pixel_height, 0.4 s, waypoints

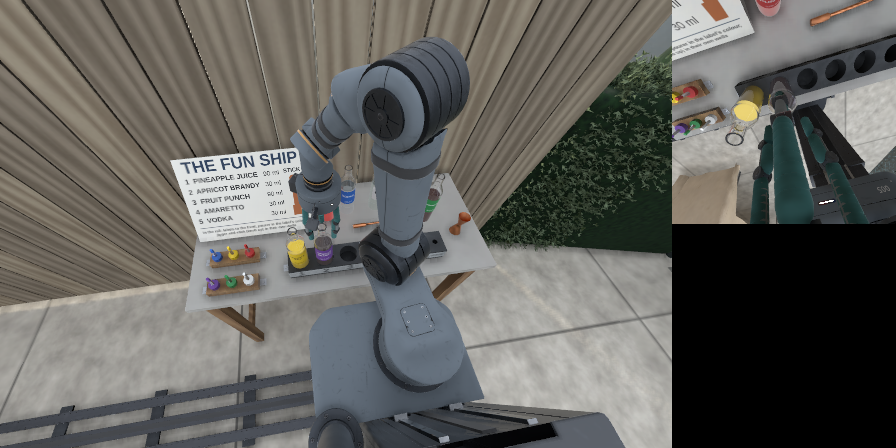R -39 617 381, 0 100 0, 82 0 58, 57. Camera 839, 0 84 54, 100 0 0

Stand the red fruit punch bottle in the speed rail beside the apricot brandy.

R321217261500500500513
